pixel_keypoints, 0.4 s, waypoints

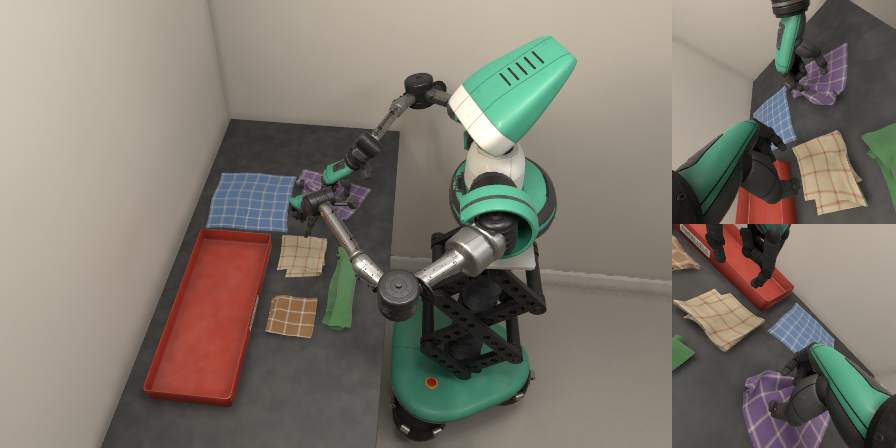R -3 -83 1836, 2 68 73, -100 6 -3, 26, tips 15 19 125, 15 75 126, 7 44 75, -10 40 66, -21 39 59. L -90 5 1681, -22 71 67, 21 70 -68, 28, tips 15 -17 124, 15 -77 126, 7 -43 74, -10 -40 66, -21 -39 60. Base. Camera 2229, 0 -68 -74

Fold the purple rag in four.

R505414501512451507497460498t500499500i500500500m500500499r500500500l500499499 L475437532465488533464474530t500499500i500501500m500500500r500500499l500500500 B500500500
